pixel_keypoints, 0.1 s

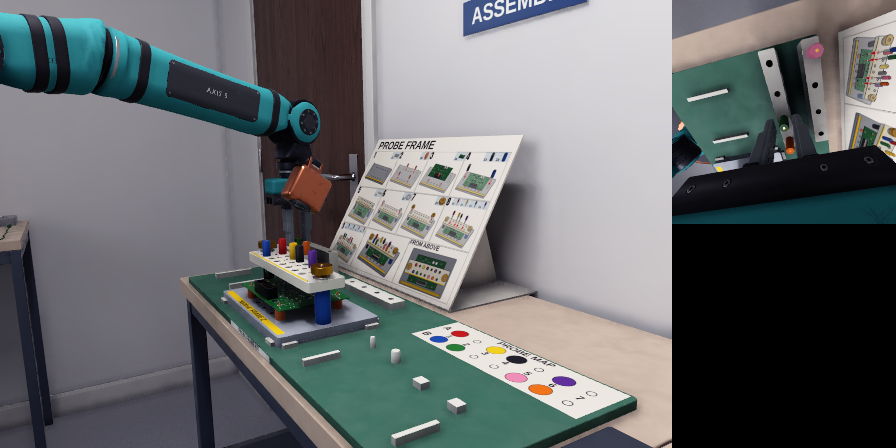R -74 30 1017, 3 99 16, 88 -10 46, 23. Camera 265, -3 -99 -16

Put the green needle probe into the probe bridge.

R459430500456522505466520495
